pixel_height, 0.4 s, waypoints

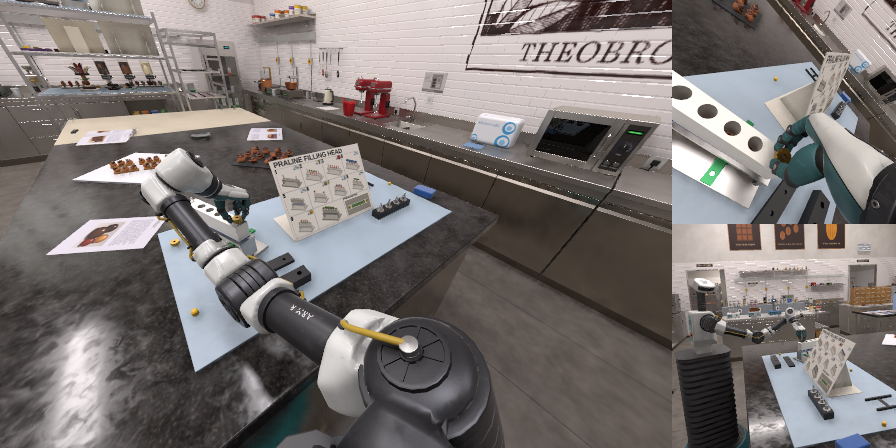R -293 395 567, -2 100 1, 46 0 89, 15, tips 21 32 123, 25 59 126, 6 65 126, -10 41 57, -22 41 52. Base. Head -58 34. Camera 563, 2 58 81, 100 -4 0

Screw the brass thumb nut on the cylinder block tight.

R235218168498517498485t496517494i497489496m500486494r499502499l500500500 B500500500
